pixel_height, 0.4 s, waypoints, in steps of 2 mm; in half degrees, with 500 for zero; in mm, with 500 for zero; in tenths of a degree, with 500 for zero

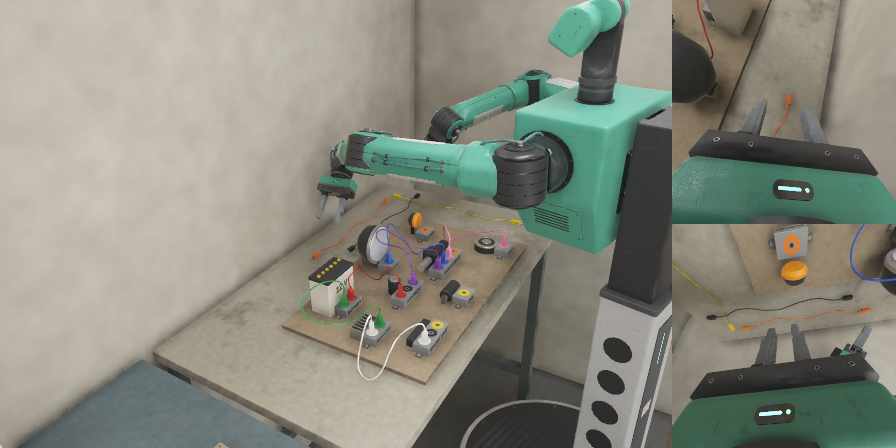R 209 699 1637, -38 90 23, -53 0 -85, 22. L -67 775 1554, -33 70 -63, -89 0 46, 50. Base. Camera 1740, -3 46 89, 100 6 0

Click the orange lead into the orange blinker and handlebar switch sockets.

R416177520500500500500 L323236450491514505500
